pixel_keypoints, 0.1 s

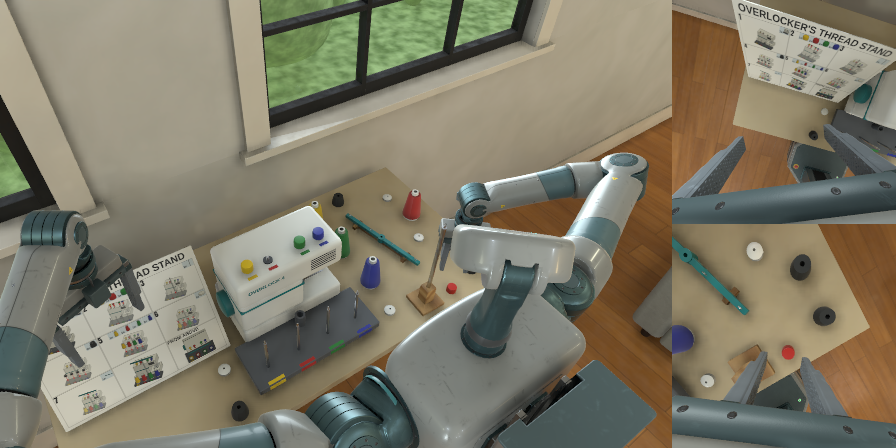R 335 121 1426, -3 69 72, 99 10 -6, 55. L -416 194 914, -3 69 72, 53 -60 60, 128. Base. Camera 1204, 3 -69 -72

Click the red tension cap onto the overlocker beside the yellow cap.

R627537516605575515631580515 L251598500 B500500500
